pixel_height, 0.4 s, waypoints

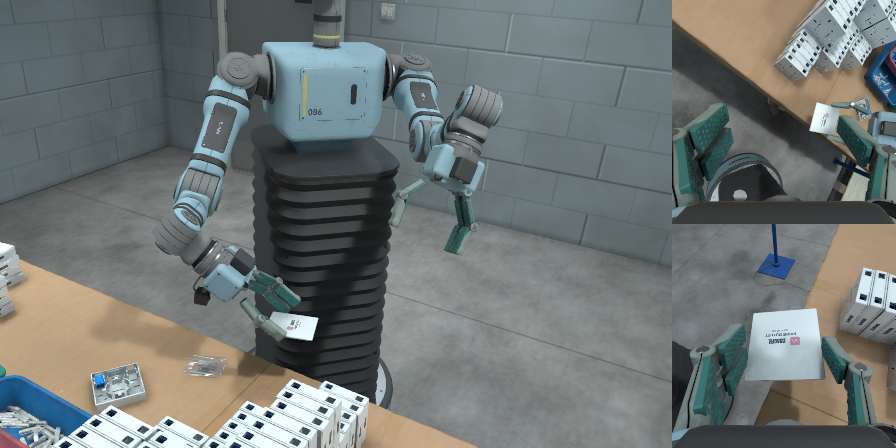R -68 575 824, 76 64 -7, -11 2 -99, 77. L 164 410 830, -36 83 -43, -90 -44 -10, 105. Camera 699, 2 43 90, 100 -4 0

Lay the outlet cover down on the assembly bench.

R201310101508530488491 L424235288500500500500
